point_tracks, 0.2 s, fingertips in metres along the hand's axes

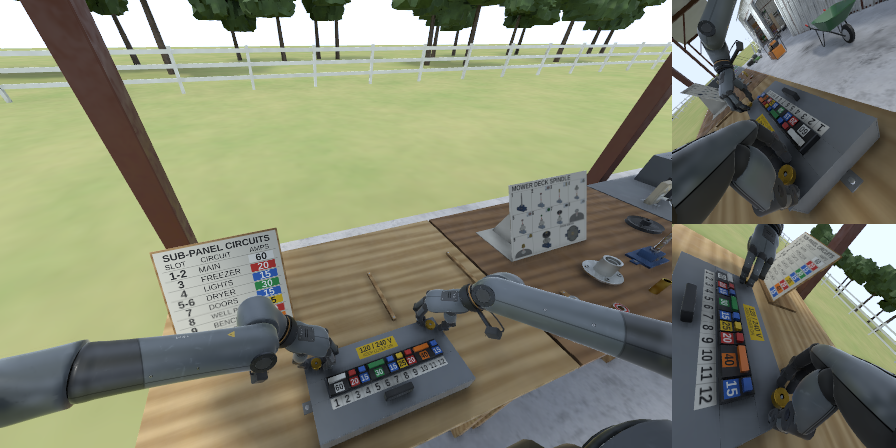R 266 277 676, 0 79 62, -89 -27 36, 31, tips 17 23 123, 26 70 125, 6 71 125, -13 40 66. L -49 340 592, -1 79 61, -99 9 -12, 32, tips 17 -23 123, 26 -70 124, 6 -71 125, -13 -40 66. Base. Camera 707, 0 -79 -61
0: (441.8, 296.5, 0.602)
1: (439.9, 326.2, 0.667)
2: (420.9, 318.5, 0.685)
3 thumb: (0.017, 0.023, 0.123)
4 index: (0.026, 0.070, 0.125)
5 middle: (0.006, 0.071, 0.125)
6 ring: (-0.013, 0.040, 0.066)
10: (312.2, 337.6, 0.518)
11: (304.2, 363.8, 0.589)
12: (325.3, 360.5, 0.595)
13 thumb: (0.017, -0.023, 0.123)
14 index: (0.026, -0.070, 0.124)
15 middle: (0.006, -0.071, 0.125)
16 ring: (-0.013, -0.040, 0.066)
base: (0.000, 0.000, 0.000)

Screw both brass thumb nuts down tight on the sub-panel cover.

0: (442.1, 296.7, 0.601)
1: (440.2, 324.3, 0.670)
2: (420.8, 320.8, 0.679)
4 index: (0.025, 0.070, 0.125)
10: (312.4, 338.3, 0.517)
11: (305.2, 367.6, 0.582)
12: (325.1, 358.1, 0.599)
14 index: (0.026, -0.071, 0.124)
